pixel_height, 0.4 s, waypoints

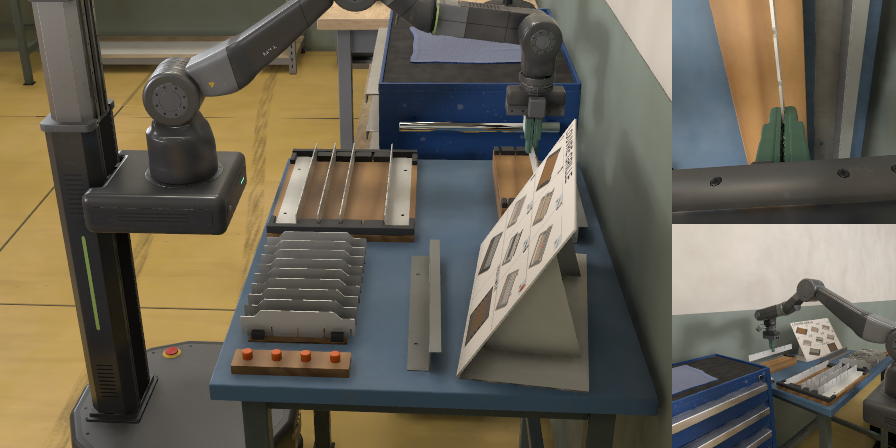R 373 733 1766, -1 100 0, 100 1 -9, 1. Base. Camera 853, -1 45 89, 100 3 0

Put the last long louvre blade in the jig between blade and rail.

R462140131501500500499 B500500500
